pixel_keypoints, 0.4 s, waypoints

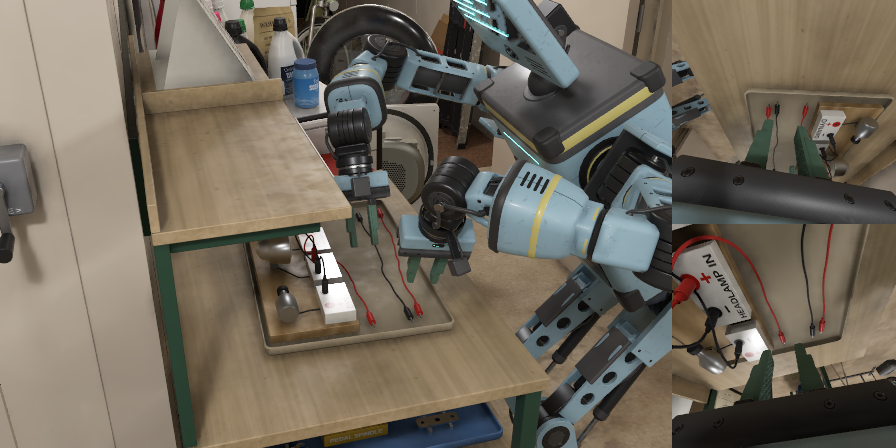R 52 29 1438, 13 99 -1, 98 -12 15, 28. L 142 82 1270, -11 64 76, -99 -6 -10, 28. Base. Camera 814, -2 -89 -46

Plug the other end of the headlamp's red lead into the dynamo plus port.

R525482482520582482545578482 L611525467582586476610581478 B500500500
